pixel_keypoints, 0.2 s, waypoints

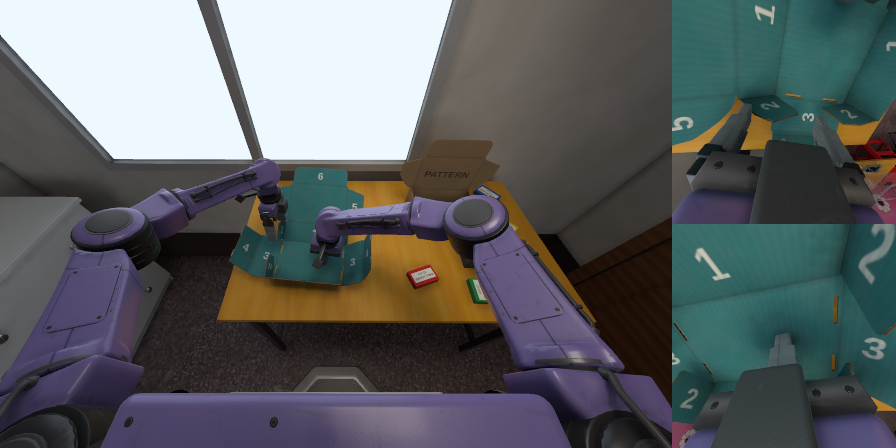R -42 122 770, -13 60 79, 98 17 4, 0. L -199 11 762, -1 72 69, -11 69 -72, 88. Base. Head 0 52. Camera 1455, 0 -62 -79

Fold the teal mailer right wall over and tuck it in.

R490525514483553512491554512 L432467476433530464443494481 B500500500
